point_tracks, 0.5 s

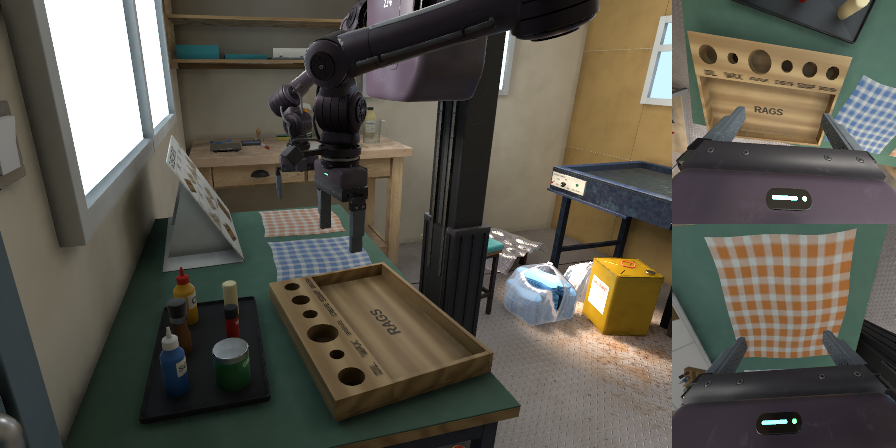R -110 -94 1299, 0 94 35, 96 -9 26, 110. L 6 15 741, 0 94 35, -43 -31 85, 110. Base. Camera 460, 0 -94 -35
0: (297.7, 153.1, 1.257)
1: (277.7, 193.8, 1.282)
2: (319.6, 190.6, 1.316)
10: (338.9, 163.6, 0.700)
11: (323.3, 220.0, 0.796)
12: (356.2, 244.9, 0.687)
base: (0.000, 0.000, 0.000)

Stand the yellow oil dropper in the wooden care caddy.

0: (298.0, 153.0, 1.259)
1: (277.9, 193.7, 1.284)
2: (319.8, 190.5, 1.317)
10: (339.2, 163.1, 0.701)
11: (323.6, 219.6, 0.797)
12: (356.5, 244.1, 0.688)
base: (0.051, 0.053, -0.058)
